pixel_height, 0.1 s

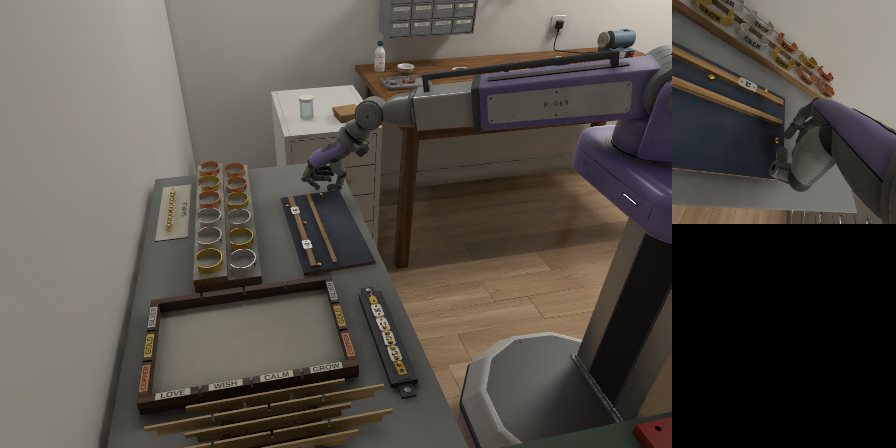R -36 636 1082, 0 100 0, -100 0 10, 2, tips 17 32 104, 18 64 105, 6 36 86, -8 31 79, -18 32 70. Base. Camera 652, -1 56 83, 100 1 0

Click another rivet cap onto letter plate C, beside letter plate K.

R321192012500500500501t500499500i500500500m500500500r500500499l500500500 B500500500
